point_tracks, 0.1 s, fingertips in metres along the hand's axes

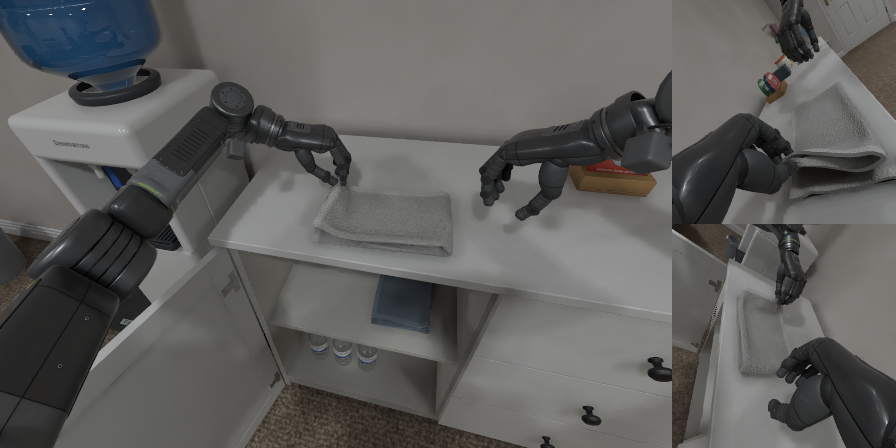R 247 -29 463, -1 68 73, -71 -51 47, 30, tips 15 24 124, 21 69 126, 4 69 125, -13 70 121, -28 72 109. L 0 -86 621, 44 66 62, -90 32 30, 0, tips 18 -43 122, 23 -58 126, 4 -53 124, -13 -50 122, -28 -52 109. Camera 790, -6 -73 -68
0: (547.1, 127.8, 0.375)
1: (523.5, 211.4, 0.451)
2: (489.9, 194.5, 0.475)
3 thumb: (0.015, 0.024, 0.124)
4 index: (0.021, 0.069, 0.126)
5 middle: (0.004, 0.069, 0.125)
6 ring: (-0.013, 0.070, 0.121)
7 little: (-0.028, 0.072, 0.109)
10: (304.4, 126.5, 0.548)
11: (330.4, 180.4, 0.624)
12: (339.7, 176.7, 0.619)
13 thumb: (0.018, -0.043, 0.122)
14 index: (0.023, -0.058, 0.126)
15 middle: (0.004, -0.053, 0.124)
16 ring: (-0.013, -0.050, 0.122)
17 little: (-0.028, -0.052, 0.109)

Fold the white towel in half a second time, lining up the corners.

0: (547.3, 127.9, 0.375)
1: (523.6, 211.4, 0.451)
2: (490.0, 194.5, 0.475)
4 index: (0.021, 0.069, 0.125)
5 middle: (0.004, 0.070, 0.125)
10: (313.5, 113.7, 0.528)
11: (339.1, 171.1, 0.605)
12: (348.8, 167.2, 0.599)
13 thumb: (0.020, -0.075, 0.103)
14 index: (0.020, -0.034, 0.115)
15 middle: (0.005, -0.045, 0.120)
